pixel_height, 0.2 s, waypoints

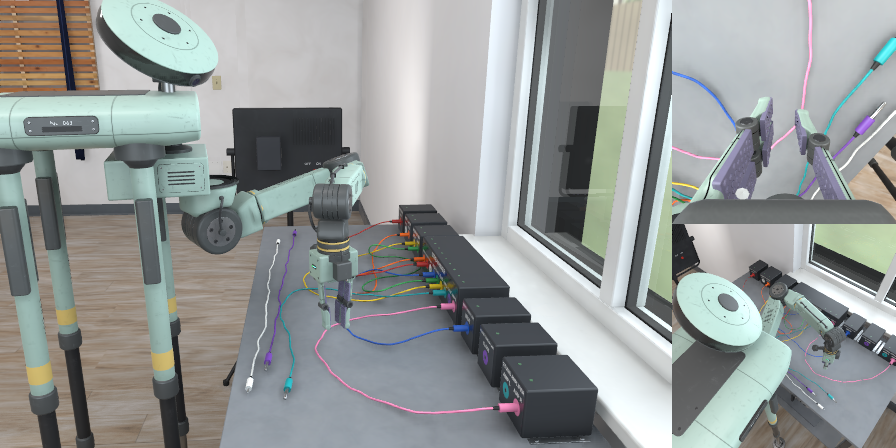R -3 508 1035, 1 100 1, -89 1 -46, 23. Base. Camera 597, 0 29 96, 100 0 0

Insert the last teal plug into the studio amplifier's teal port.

R317327086499519501500 B500499500
